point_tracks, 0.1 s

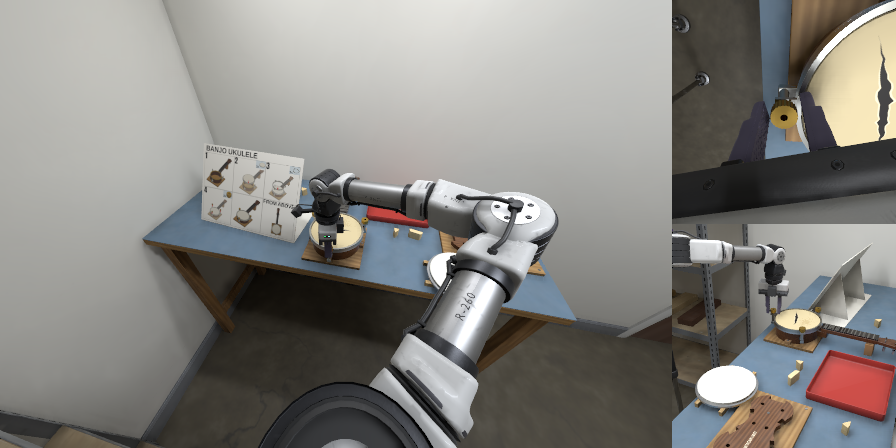R -24 76 688, 0 75 66, -4 -66 75, 32. Base. Camera 598, 0 -75 -66
0: (326.2, 217.6, 0.609)
1: (327.3, 254.1, 0.668)
2: (327.1, 241.5, 0.707)
base: (0.000, 0.000, 0.000)

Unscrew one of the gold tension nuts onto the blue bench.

0: (326.2, 217.6, 0.609)
1: (326.8, 250.1, 0.680)
2: (327.6, 245.2, 0.695)
